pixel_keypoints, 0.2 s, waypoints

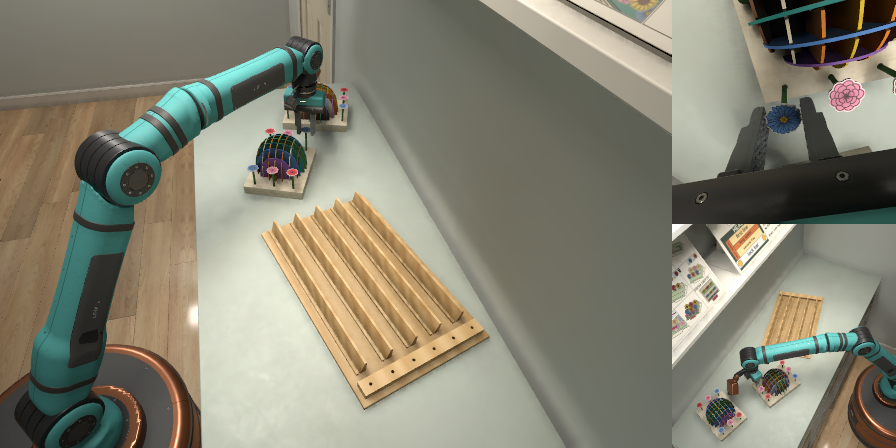R -89 -280 1251, -2 71 71, -99 -12 9, 30. Base. Camera 792, 2 -70 -71

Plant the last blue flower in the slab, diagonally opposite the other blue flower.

R468308506476364506463362505
